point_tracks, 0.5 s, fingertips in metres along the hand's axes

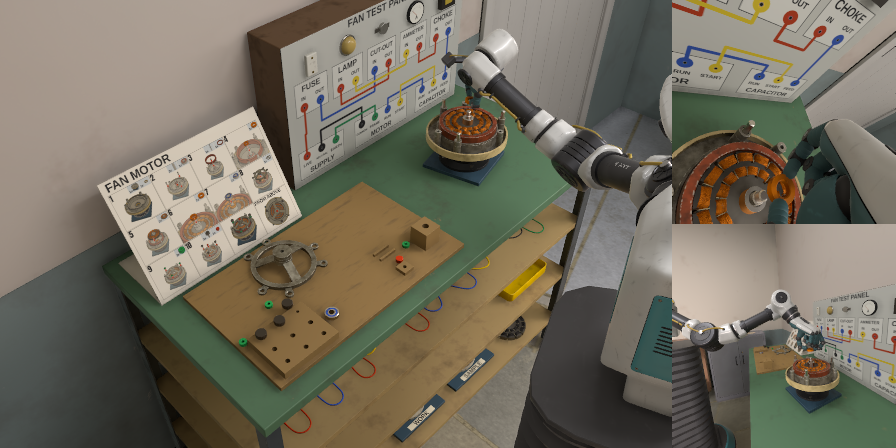R 337 -303 1683, 4 74 67, -6 -67 74, 11, tips 18 28 107, 18 64 108, 6 45 63, -10 42 56, -22 41 51. Base. Camera 1098, -4 -74 -67
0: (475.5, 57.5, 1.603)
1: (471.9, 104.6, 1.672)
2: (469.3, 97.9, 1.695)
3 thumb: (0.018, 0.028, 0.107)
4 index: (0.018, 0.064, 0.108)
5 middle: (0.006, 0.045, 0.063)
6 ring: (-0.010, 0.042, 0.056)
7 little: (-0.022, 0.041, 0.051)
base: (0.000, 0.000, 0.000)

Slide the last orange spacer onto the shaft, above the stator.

0: (474.9, 59.9, 1.606)
1: (470.9, 105.5, 1.679)
2: (469.3, 101.2, 1.694)
3 thumb: (0.018, 0.034, 0.104)
4 index: (0.019, 0.055, 0.105)
6 ring: (-0.011, 0.042, 0.056)
7 little: (-0.021, 0.041, 0.051)
